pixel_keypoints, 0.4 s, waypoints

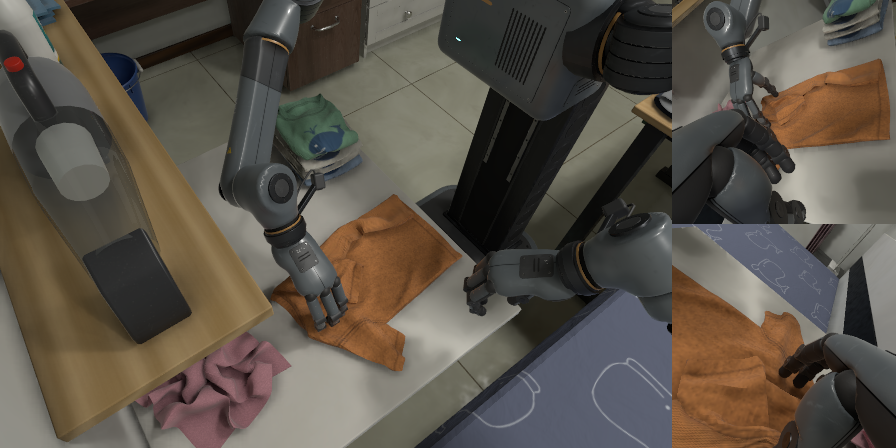R -29 117 806, -1 55 84, 58 68 -44, 81, tips 16 -2 124, 28 95 125, 6 96 125, -17 96 121. L 241 104 695, 1 56 83, 97 20 -14, 28, tips 17 -25 123, 26 -69 125, 6 -69 124, -15 -69 121. Base. Camera 1496, 0 -57 -82

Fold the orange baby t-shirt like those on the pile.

R481555514466573512499638512t500500500i500500500m500500500r500500500 L688539502676606502647597501t500499500i500500500m500499500r500500500 B501500500
